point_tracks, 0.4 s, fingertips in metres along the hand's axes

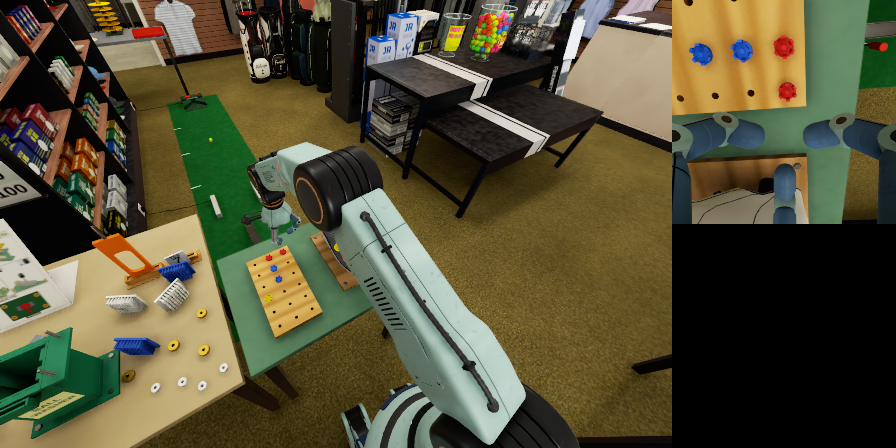R -180 39 837, 1 66 75, 9 -75 66, 33, tips 0 -25 133, 21 12 132, -21 13 133. Base. Camera 773, 0 -66 -76
0: (274.4, 209.3, 0.748)
1: (279.2, 240.9, 0.820)
2: (282.9, 228.5, 0.855)
3 thumb: (0.000, -0.025, 0.133)
4 index: (0.021, 0.012, 0.132)
5 middle: (-0.021, 0.013, 0.133)
base: (0.000, 0.000, 0.000)

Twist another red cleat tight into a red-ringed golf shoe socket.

0: (274.1, 223.0, 0.792)
1: (281.8, 251.4, 0.866)
2: (278.8, 239.8, 0.899)
3 thumb: (0.000, -0.025, 0.132)
4 index: (0.021, 0.013, 0.133)
5 middle: (-0.021, 0.014, 0.132)
